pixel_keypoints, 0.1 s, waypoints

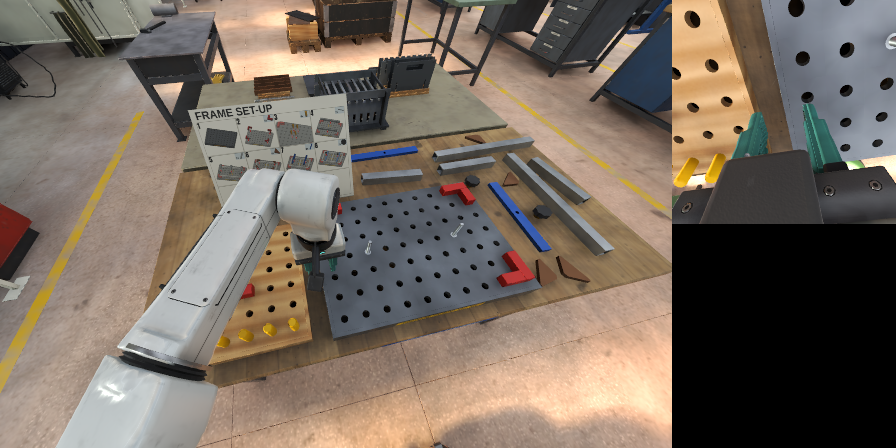R -33 94 501, 0 58 82, 98 -18 12, 39. Base. Head -12 55. Camera 540, 0 -57 -82

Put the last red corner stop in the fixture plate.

R413526485415572488445563489 B500500500 E501500
